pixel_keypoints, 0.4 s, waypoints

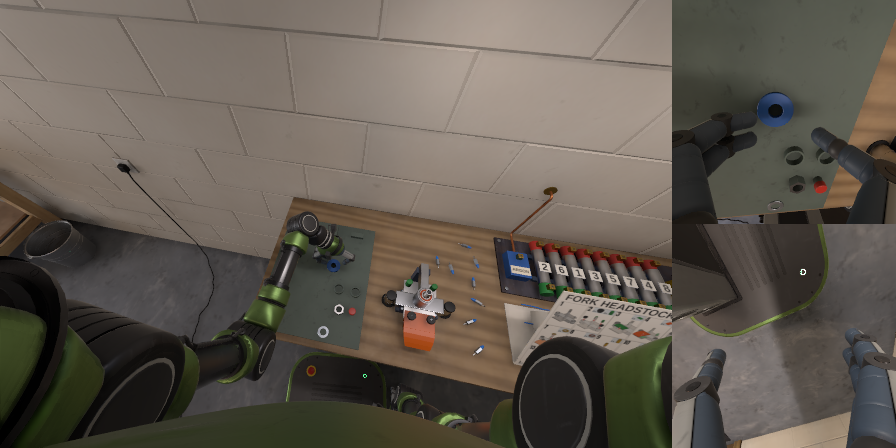R 205 710 957, 3 47 88, 37 -83 42, 126, tips 0 -75 146, 12 74 147, -12 74 147. L -3 136 917, 12 55 82, 97 11 -21, 55, tips 0 37 134, 12 -35 135, -12 -35 135. Base. Camera 1726, 0 -54 -84

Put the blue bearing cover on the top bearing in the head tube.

R559789500548813500558747500t500500500 L492540552507564546485559548t500500500i500499501m500500500 B500500500
